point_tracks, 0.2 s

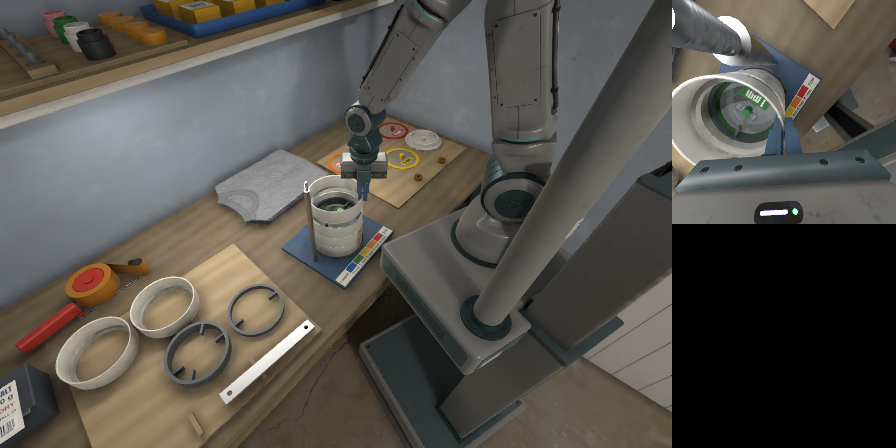R 71 -76 824, 4 69 72, 100 1 -6, 2. Base. Camera 736, -3 -69 -73
0: (363.0, 156.1, 0.737)
1: (357.5, 194.5, 0.824)
2: (365.9, 194.5, 0.823)
base: (0.000, 0.000, 0.000)

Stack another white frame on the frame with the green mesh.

0: (362.8, 158.3, 0.741)
1: (357.8, 196.2, 0.828)
2: (365.4, 196.2, 0.827)
